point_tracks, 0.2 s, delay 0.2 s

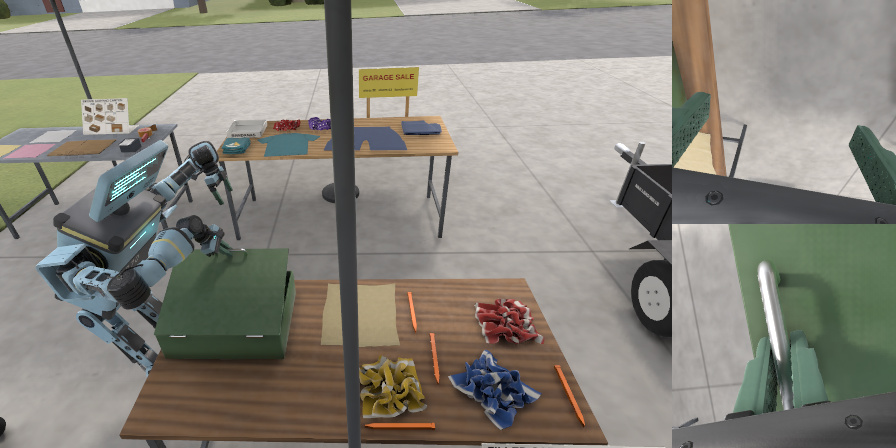R -425 111 1626, 51 50 70, -1 82 -57, 12. L -506 -131 1869, 33 80 51, 12 -57 82, 110. Base. Camera 1265, -5 -83 -56
0: (206.4, 236.5, 1.541)
1: (229.1, 247.3, 1.635)
2: (227.8, 254.2, 1.617)
10: (211.9, 171.7, 1.808)
11: (229.2, 187.3, 1.922)
12: (219.6, 201.7, 1.816)
base: (0.000, 0.000, 0.000)

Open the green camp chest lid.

0: (199.0, 235.4, 1.469)
1: (223.8, 242.3, 1.569)
2: (223.0, 249.2, 1.557)
10: (211.8, 171.8, 1.807)
11: (229.1, 187.3, 1.921)
12: (219.5, 201.8, 1.815)
